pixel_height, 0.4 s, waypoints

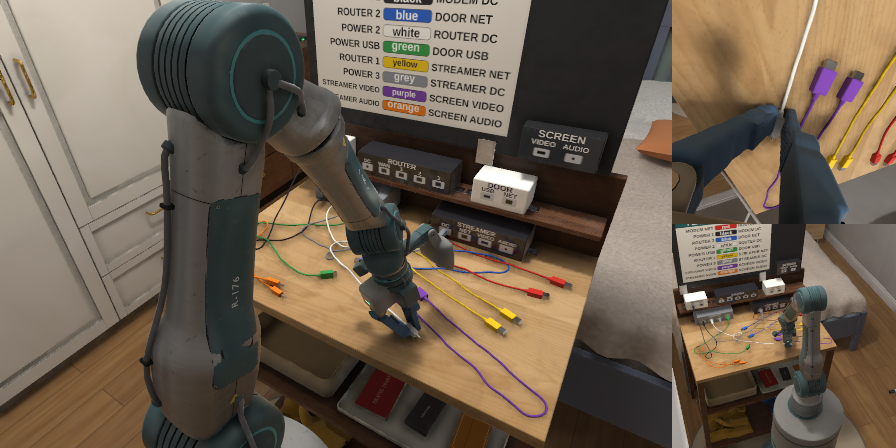R 111 632 588, 28 96 9, 81 -29 52, 10. Base. Camera 645, -3 56 83, 100 5 0

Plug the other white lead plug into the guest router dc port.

R410315033500500500497 B500500500
